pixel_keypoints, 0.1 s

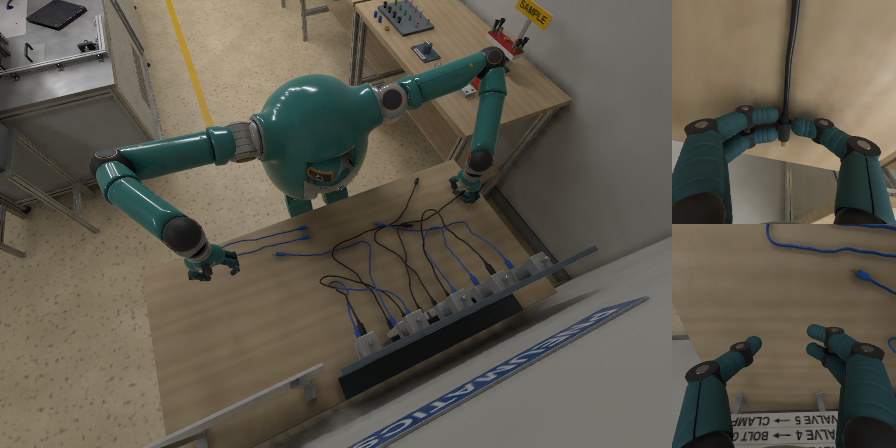R -318 133 826, -2 48 88, 92 -34 20, 50, tips 0 -34 146, 12 33 147, -12 33 147. L 482 -114 1172, 11 37 92, -62 -70 35, 13, tips 0 16 130, 12 -14 131, -12 -14 131. Base. Camera 974, 2 -47 -88

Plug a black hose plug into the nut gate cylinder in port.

R367546500369579499397563501t500500500i500500500m500500500 L632431500620452498625457502t500496500i500505500m500505500 B500500500
